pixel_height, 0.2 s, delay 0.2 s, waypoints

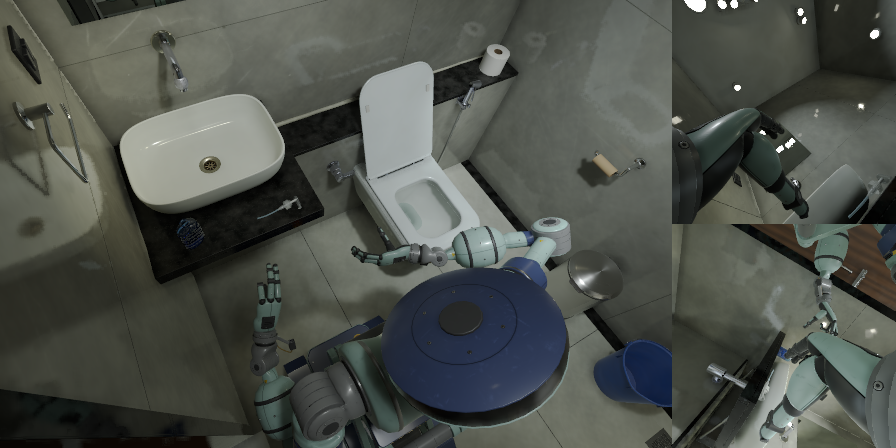R 164 1090 541, -68 14 72, -72 1 -69, 96, tips 15 -12 123, 21 106 124, 4 106 125, -13 107 122. L -130 993 373, -21 7 97, -26 96 -12, 96, tips 15 12 123, 23 -106 124, 6 -106 125, -10 -40 74. Camera 1094, 5 87 48, 100 -6 0

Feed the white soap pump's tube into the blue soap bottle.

R367240005500501501500 L268275099500501501500t500496501i500507501m500504500r500499492
